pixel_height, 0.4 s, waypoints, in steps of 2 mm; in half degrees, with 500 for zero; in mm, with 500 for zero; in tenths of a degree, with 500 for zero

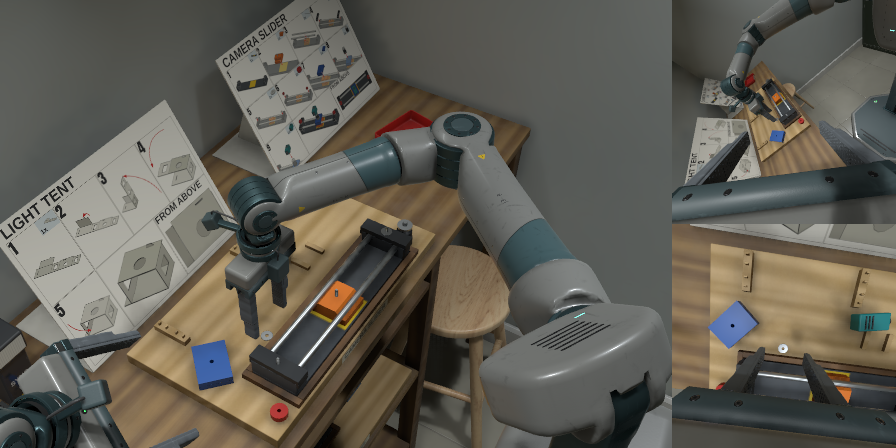R -116 1102 906, 0 100 1, 54 -1 84, 69. L -212 830 568, 41 62 67, 55 41 -72, 128. Base. Camera 1983, 0 70 72, 100 0 0

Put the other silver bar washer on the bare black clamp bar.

R264315440500499501500 L156387576500500500500 B500500500
